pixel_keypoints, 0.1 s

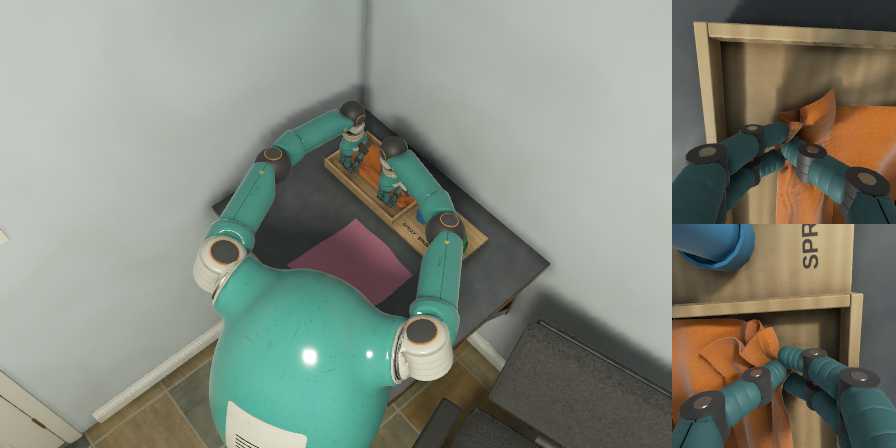R 167 -72 1857, 6 52 85, -77 56 -29, 0, tips 0 -7 146, 12 4 147, -12 6 147. L 57 -180 1932, 5 52 85, 77 -57 30, 0, tips 0 6 145, 12 -4 146, -12 -6 146. Base. Camera 1550, -2 -55 -83

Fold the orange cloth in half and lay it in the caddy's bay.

R556421492558453492553459493t500523487i500483492m500482491 L515369491520403492515409492t500479488i500516492m500514493 B500500500
